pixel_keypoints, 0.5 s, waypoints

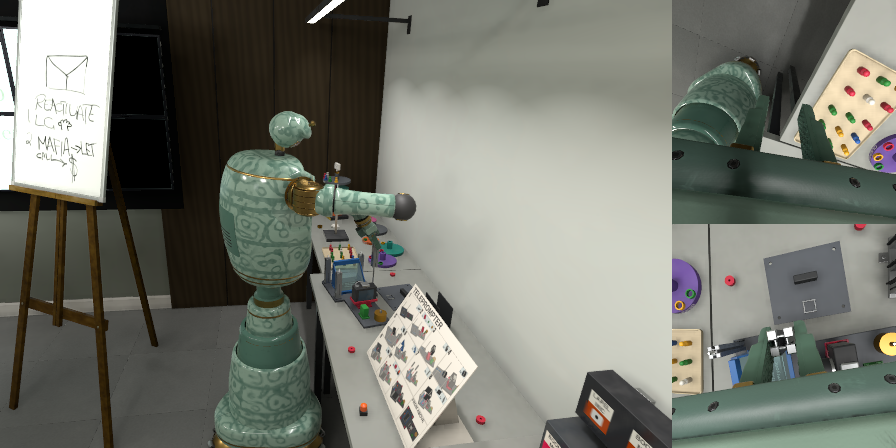R 168 87 1757, 43 77 47, 35 34 -87, 22. L -158 -17 2118, -5 94 34, 94 -7 33, 32. Base. Camera 919, 4 -94 -35

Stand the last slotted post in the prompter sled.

R527524516537554510538557521 L468459500 B500500500
